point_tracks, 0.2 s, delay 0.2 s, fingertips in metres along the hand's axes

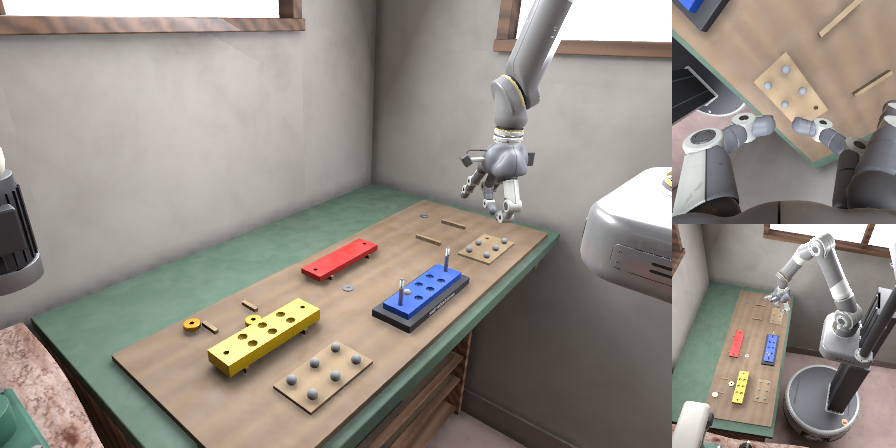R 371 -18 1056, 0 92 39, -10 -39 91, 20, tips 0 -23 158, 30 124 157, 0 20 160, -30 125 156. Base. Camera 516, 0 -92 -40
0: (502.6, 164.9, 1.009)
1: (498.6, 218.3, 1.038)
2: (491.4, 211.9, 1.074)
3 thumb: (0.000, -0.023, 0.158)
4 index: (0.030, 0.124, 0.157)
5 middle: (0.000, 0.020, 0.160)
6 ring: (-0.030, 0.125, 0.156)
base: (0.000, 0.000, 0.000)

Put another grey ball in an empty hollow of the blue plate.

0: (512.6, 178.1, 1.063)
1: (508.5, 228.4, 1.093)
2: (501.4, 221.9, 1.129)
3 thumb: (0.000, -0.022, 0.158)
4 index: (0.030, 0.124, 0.158)
6 ring: (-0.030, 0.124, 0.157)
